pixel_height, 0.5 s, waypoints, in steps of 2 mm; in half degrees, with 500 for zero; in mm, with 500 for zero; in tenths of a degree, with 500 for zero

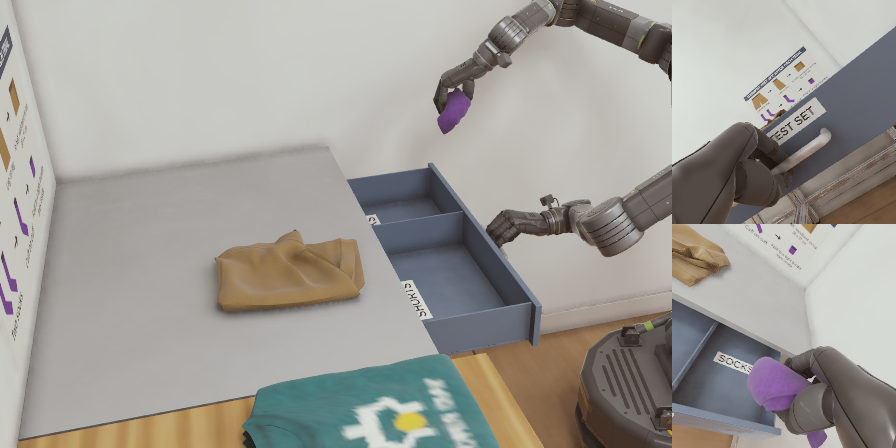R 242 786 1864, -11 99 0, -99 -11 2, 5, tips 21 42 122, 30 61 126, 5 61 126, -13 57 122, -28 57 109. L 308 1043 1674, -73 66 -16, 65 75 14, 0, tips 13 -47 121, 20 -52 124, 4 -51 122, -13 -50 122, -29 -58 110. Base. Camera 1746, -3 50 87, 100 5 0

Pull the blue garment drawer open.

R452113480500500500495t501538476i490476489m500486494r500498499l500500500 L492243351500499500500t508466477i499520489m500506497r500500500l503505499 B500500500
